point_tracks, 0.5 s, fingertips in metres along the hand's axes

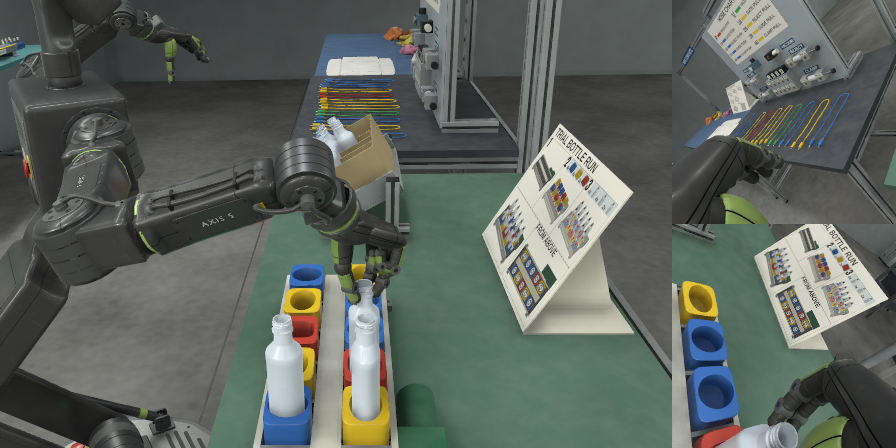R 37 88 910, 4 91 40, 70 -32 64, 15, tips 16 32 124, 23 62 125, 6 61 125, -10 43 56, -22 41 51. L -380 -400 1768, 23 78 59, -62 58 -52, 96, tips 15 12 123, 21 -106 124, 4 -106 125, -13 -107 122, -28 -104 102. Base. Camera 654, -2 -92 -39
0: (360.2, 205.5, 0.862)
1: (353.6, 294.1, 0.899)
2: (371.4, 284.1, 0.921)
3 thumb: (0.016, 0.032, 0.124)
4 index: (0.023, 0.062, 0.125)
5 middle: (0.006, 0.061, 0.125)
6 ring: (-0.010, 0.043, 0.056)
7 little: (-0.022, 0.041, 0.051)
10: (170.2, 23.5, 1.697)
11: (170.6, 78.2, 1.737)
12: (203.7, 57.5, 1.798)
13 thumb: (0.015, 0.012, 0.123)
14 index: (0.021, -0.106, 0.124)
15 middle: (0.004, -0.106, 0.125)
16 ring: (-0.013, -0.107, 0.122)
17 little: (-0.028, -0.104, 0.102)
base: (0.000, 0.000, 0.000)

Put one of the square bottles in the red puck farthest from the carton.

0: (360.6, 206.8, 0.862)
1: (349.0, 298.0, 0.893)
2: (375.9, 282.9, 0.928)
3 thumb: (0.016, 0.023, 0.124)
4 index: (0.023, 0.071, 0.125)
5 middle: (0.006, 0.071, 0.125)
6 ring: (-0.010, 0.042, 0.059)
7 little: (-0.022, 0.040, 0.054)
10: (170.5, 23.5, 1.697)
11: (170.8, 78.1, 1.737)
12: (203.9, 57.4, 1.798)
